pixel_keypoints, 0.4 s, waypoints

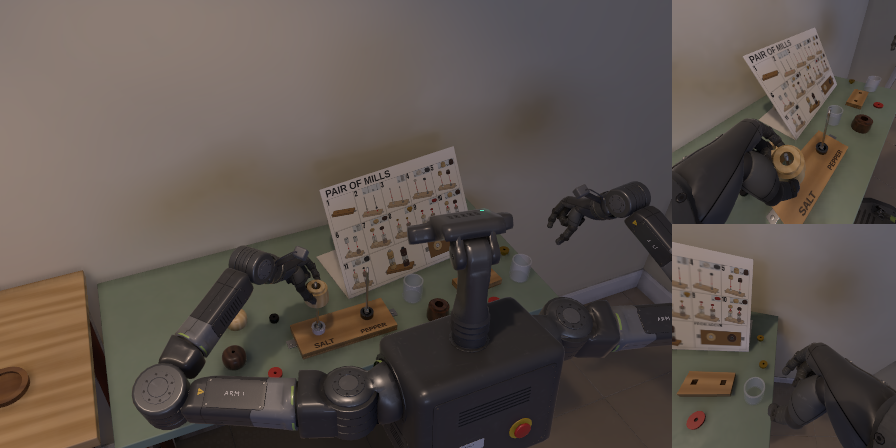R 555 19 1527, -37 73 57, -6 -63 77, 30, tips 14 15 124, 15 78 125, 6 43 74, -10 40 66, -21 39 59. L -49 152 1401, 50 71 50, -13 63 -77, 32, tips 14 -16 124, 15 -80 125, 7 -45 62, -10 -43 56, -22 -42 51. Base. Camera 1164, -2 -78 -63

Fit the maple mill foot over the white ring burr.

R745456500719518502713501498t500500500i500500500m500500500r500500500l500499500 L452581536478639540481622530t501485497i501515498m500500500r500501500l500500500 B500500500
